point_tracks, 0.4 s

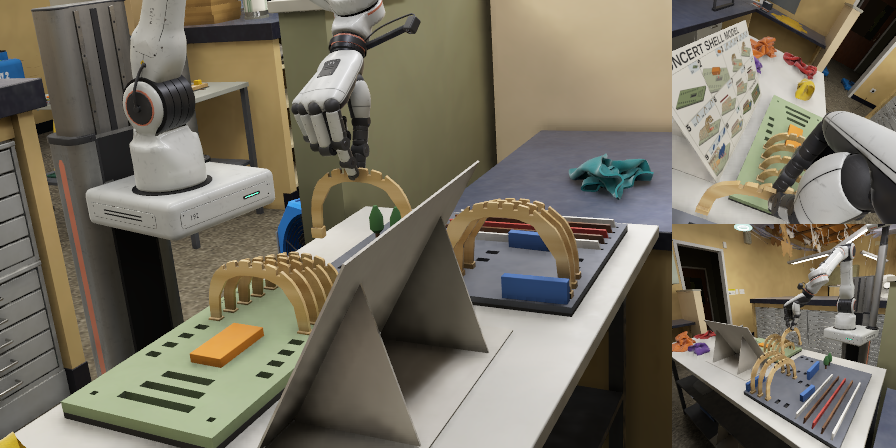R 30 -96 1418, 22 95 21, -59 30 -74, 0, tips 21 56 176, 24 76 178, 9 61 93, -14 58 84, -30 58 75. Base. Camera 575, -10 -95 -31
0: (337.2, 94.3, 1.393)
1: (356.7, 163.8, 1.426)
2: (349.8, 166.8, 1.411)
3: (0.021, 0.056, 0.176)
4: (0.024, 0.076, 0.178)
5: (0.009, 0.061, 0.093)
6: (-0.014, 0.058, 0.084)
7: (-0.030, 0.058, 0.075)
base: (0.000, 0.000, 0.000)

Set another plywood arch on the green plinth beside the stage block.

0: (299.2, 74.4, 1.317)
1: (321.4, 147.2, 1.355)
2: (313.7, 150.8, 1.341)
3: (0.023, 0.073, 0.170)
4: (0.027, 0.057, 0.171)
5: (0.009, 0.063, 0.089)
6: (-0.015, 0.060, 0.080)
7: (-0.030, 0.059, 0.072)
